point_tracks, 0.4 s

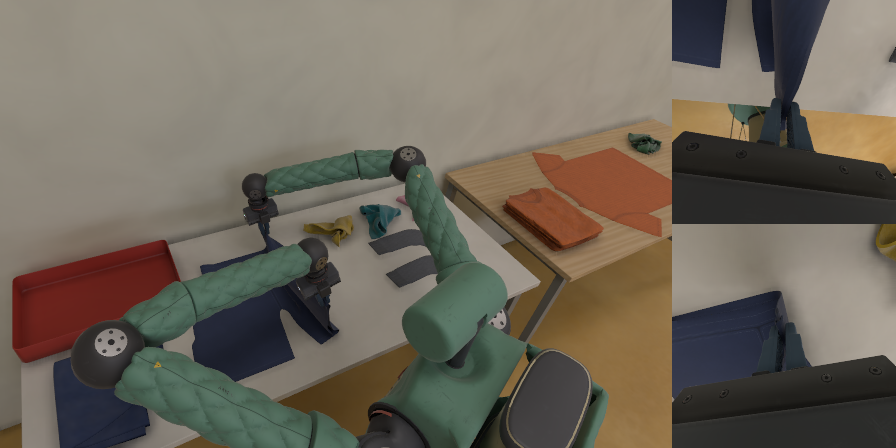R -256 26 1592, 4 72 70, 87 -36 32, 6. L -35 219 1270, 13 68 72, 87 -43 24, 9. Base. Camera 1990, 9 -76 -65
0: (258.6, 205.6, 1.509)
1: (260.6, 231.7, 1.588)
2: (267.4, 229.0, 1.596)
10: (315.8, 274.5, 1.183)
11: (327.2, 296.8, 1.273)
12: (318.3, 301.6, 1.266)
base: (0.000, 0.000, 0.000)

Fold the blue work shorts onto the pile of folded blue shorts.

0: (258.3, 205.6, 1.505)
1: (260.2, 231.6, 1.585)
2: (267.0, 228.9, 1.594)
10: (315.5, 274.5, 1.182)
11: (326.2, 297.1, 1.272)
12: (318.7, 301.3, 1.266)
